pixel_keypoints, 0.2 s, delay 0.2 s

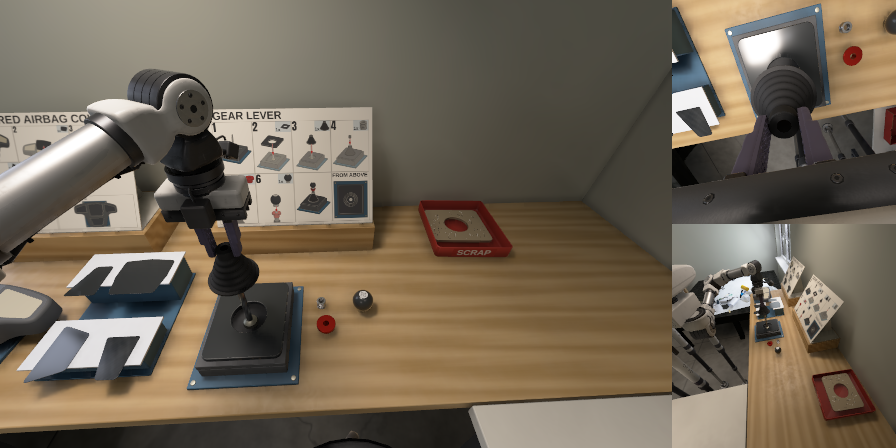R -182 39 452, 1 78 63, 100 -4 4, 29. Base. Camera 576, 0 -77 -63

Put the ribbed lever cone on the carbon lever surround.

R380503619387580601411578600 B500500500
